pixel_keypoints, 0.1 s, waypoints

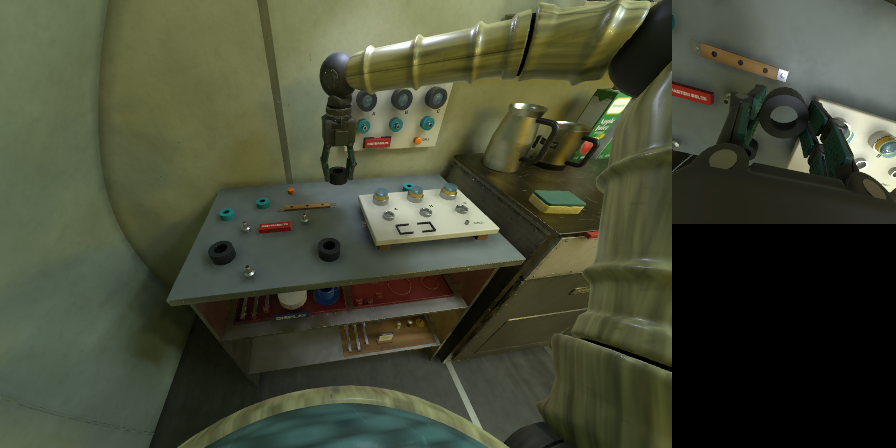R 6 -150 646, -1 76 65, 99 -9 11, 54. Base. Head -8 40. Camera 436, 0 -76 -64

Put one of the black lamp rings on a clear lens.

R531363492515428494538426492 B500500500 E499499
